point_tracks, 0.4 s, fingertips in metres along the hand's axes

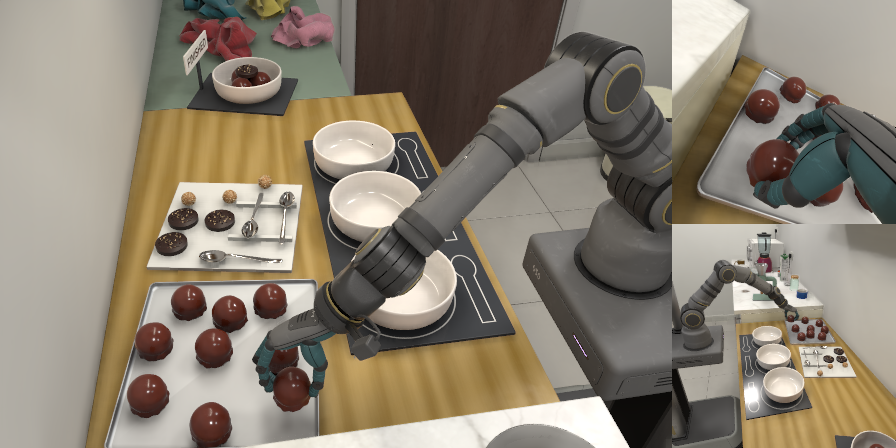R -56 202 758, -5 90 43, -98 -13 16, 42, tips 13 11 104, 18 66 105, 3 66 105. Base. Camera 697, 0 -77 -64
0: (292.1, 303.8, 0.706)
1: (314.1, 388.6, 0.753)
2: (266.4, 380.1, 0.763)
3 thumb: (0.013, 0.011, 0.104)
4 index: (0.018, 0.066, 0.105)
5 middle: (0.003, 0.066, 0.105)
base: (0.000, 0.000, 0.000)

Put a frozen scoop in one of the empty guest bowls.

0: (339.2, 246.9, 0.741)
1: (342.8, 332.7, 0.786)
2: (312.5, 318.5, 0.806)
3 thumb: (0.013, 0.017, 0.104)
4 index: (0.018, 0.062, 0.105)
5 middle: (0.003, 0.064, 0.105)
